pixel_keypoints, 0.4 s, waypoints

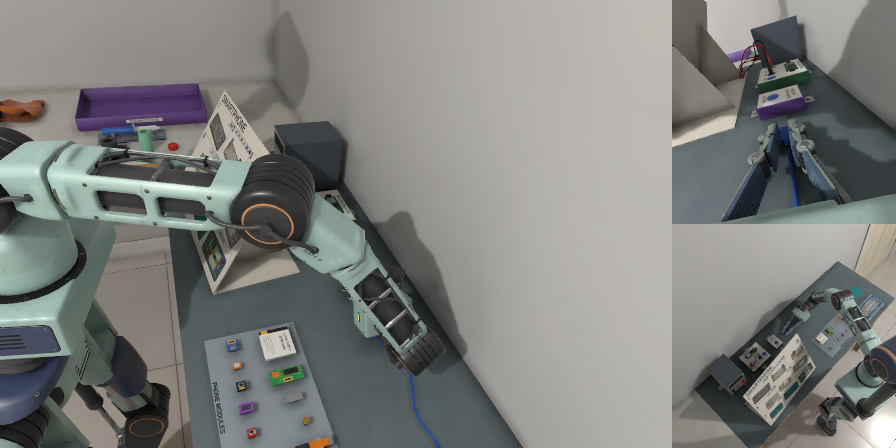R 35 119 986, -34 -28 90, 94 -15 31, 15. Base. Camera 702, 8 -80 -60

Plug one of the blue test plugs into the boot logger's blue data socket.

R538613496511580499519577495 B500500500
